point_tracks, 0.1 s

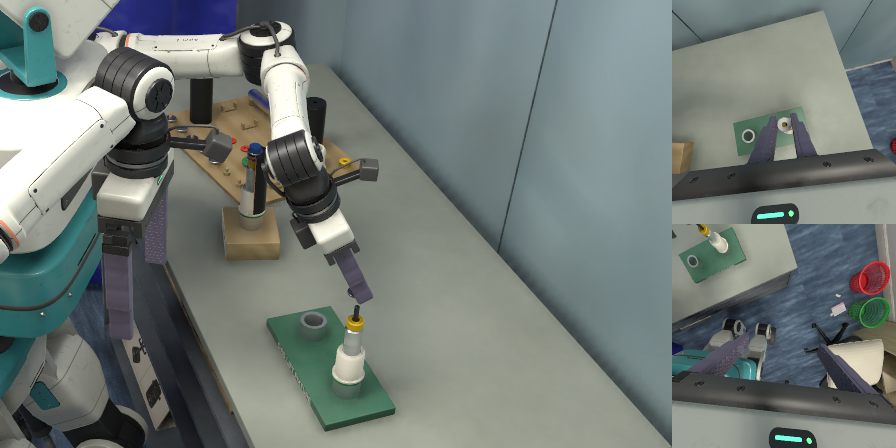R -223 74 1121, -9 82 56, -12 55 -83, 128. L 34 91 1444, 34 69 64, 30 57 -77, 25. Base. Camera 1864, 10 -82 -56
0: (136.8, 199.7, 1.053)
1: (156.0, 250.2, 1.182)
2: (119.5, 329.4, 1.060)
10: (329.6, 229.5, 1.367)
11: (362.9, 295.0, 1.427)
12: (353.0, 276.0, 1.462)
base: (0.000, 0.000, 0.000)

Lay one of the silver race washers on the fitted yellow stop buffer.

0: (137.1, 199.3, 1.053)
1: (156.2, 249.7, 1.182)
2: (119.8, 329.0, 1.060)
10: (330.1, 237.4, 1.371)
11: (362.7, 301.0, 1.433)
12: (354.6, 285.3, 1.462)
